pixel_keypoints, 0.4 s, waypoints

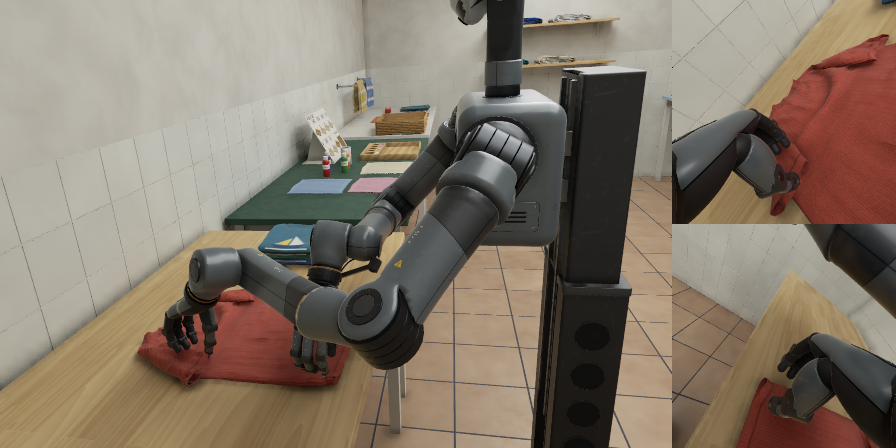R -19 248 914, 7 94 32, -38 33 -87, 38, tips 17 20 123, 26 74 125, 6 74 124, -15 74 121. L -275 241 994, 7 94 33, 82 13 -56, 38, tips 17 -20 124, 26 -74 124, 6 -74 125, -15 -75 121. Base. Camera 586, -7 -94 -33

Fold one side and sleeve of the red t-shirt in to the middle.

R483616498496688500482717494t500500500i500500500m500500500r500500500 L353598501t500500500i500500500m500500500r500500500 B500500500
